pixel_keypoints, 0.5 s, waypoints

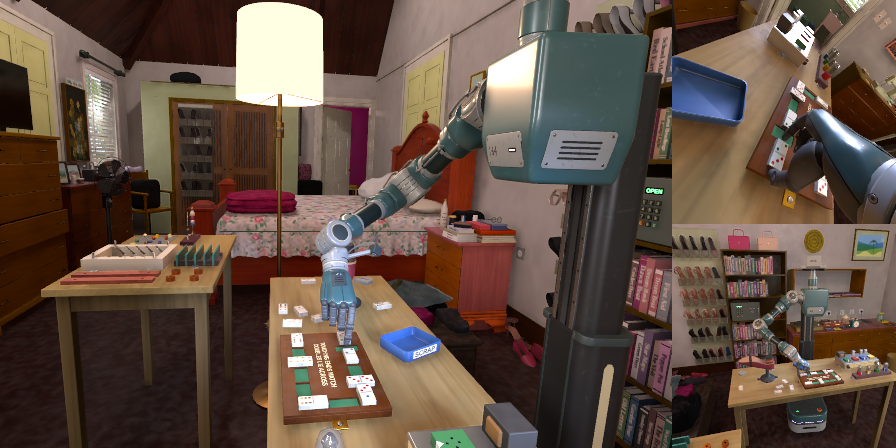R 18 244 869, -2 99 15, 14 16 -98, 34, tips 15 13 124, 15 79 125, 7 44 67, -10 42 59, -22 40 54. Base. Camera 1217, 3 -99 -17

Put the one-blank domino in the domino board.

R509570497504640502509656494t500501500i500502500m500500507r500499506l501498505
